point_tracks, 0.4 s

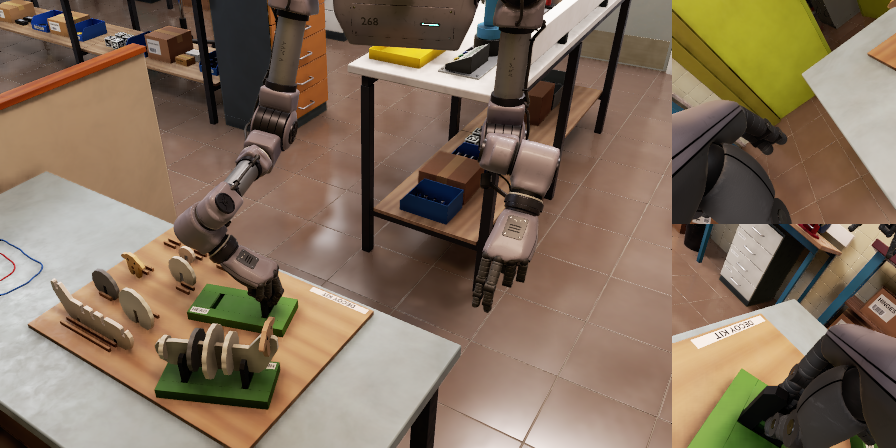R -146 156 1395, 13 80 58, 95 6 -30, 4, tips 15 35 125, 21 54 127, 5 54 125, -12 43 56, -28 40 51. L 279 107 1161, 0 85 53, 50 -46 73, 96, tips 15 12 123, 26 -105 124, 5 -106 125, -11 -40 66, -27 -38 60. Base. Camera 983, -3 -82 -56
0: (254.9, 252.6, 1.325)
1: (261.2, 295.8, 1.398)
2: (271.7, 296.8, 1.391)
3: (0.015, 0.035, 0.125)
4: (0.021, 0.054, 0.127)
5: (0.005, 0.054, 0.125)
6: (-0.012, 0.043, 0.056)
7: (-0.028, 0.040, 0.051)
10: (501.4, 226.3, 1.097)
11: (503.0, 267.1, 1.203)
12: (481.5, 301.7, 1.118)
13: (0.015, 0.012, 0.123)
14: (0.026, -0.105, 0.124)
15: (0.005, -0.106, 0.125)
16: (-0.011, -0.040, 0.066)
17: (-0.027, -0.038, 0.060)
base: (0.000, 0.000, 0.000)

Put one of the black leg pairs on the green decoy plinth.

0: (255.0, 252.4, 1.325)
1: (261.0, 295.7, 1.398)
2: (271.9, 296.8, 1.391)
3: (0.015, 0.034, 0.124)
4: (0.021, 0.057, 0.127)
5: (0.005, 0.057, 0.124)
7: (-0.028, 0.041, 0.051)
10: (501.5, 226.3, 1.097)
11: (503.0, 267.0, 1.203)
12: (481.6, 301.6, 1.118)
16: (-0.011, -0.039, 0.067)
